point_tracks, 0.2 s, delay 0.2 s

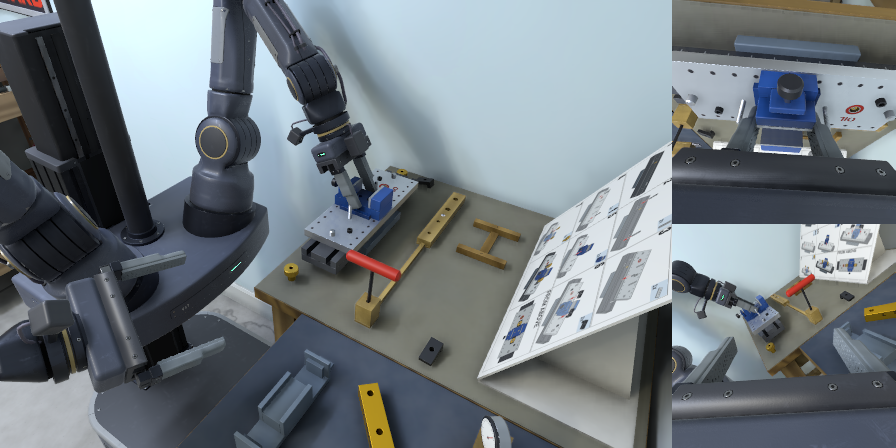R -168 92 533, 78 -21 59, 49 79 -36, 110. L 50 -54 841, 41 86 30, 55 -50 67, 50. Base. Camera 547, 2 -80 -60
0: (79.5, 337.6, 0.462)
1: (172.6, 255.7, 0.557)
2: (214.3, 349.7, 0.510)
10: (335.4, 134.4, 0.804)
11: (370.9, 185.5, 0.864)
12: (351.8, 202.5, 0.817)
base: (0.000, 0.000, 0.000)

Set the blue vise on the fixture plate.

0: (80.1, 338.0, 0.462)
1: (173.1, 256.0, 0.556)
2: (214.9, 350.2, 0.509)
10: (334.5, 132.9, 0.803)
11: (369.4, 185.2, 0.859)
12: (353.1, 199.7, 0.819)
